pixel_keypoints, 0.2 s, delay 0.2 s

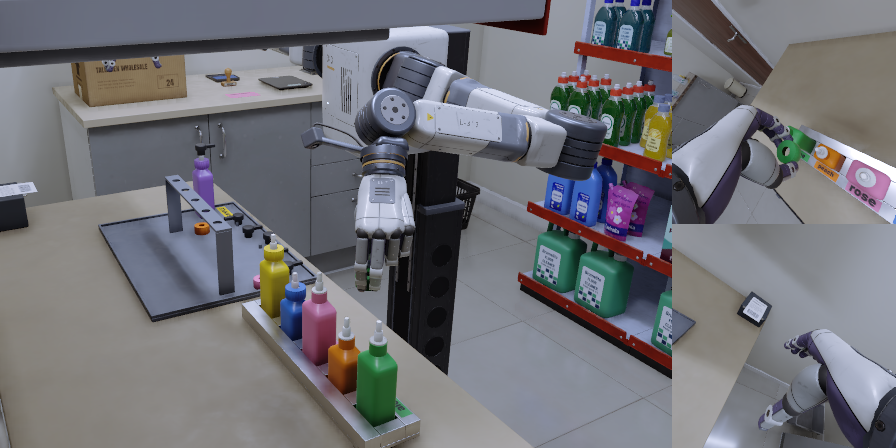R -503 -395 1717, -1 92 39, -90 16 -40, 96, tips 15 -12 123, 21 106 124, 4 106 125, -13 107 122, -28 104 102. L 45 71 955, -3 92 40, 4 -39 92, 24, tips 15 -26 124, 24 -65 126, 6 -64 125, -10 -43 56, -22 -41 51. Base. Camera 640, 1 -92 -39

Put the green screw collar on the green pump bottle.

R293188500t500500500 L547477428536599423547614439t502478493i498512496m500507497r499500499l501501501 B500500500
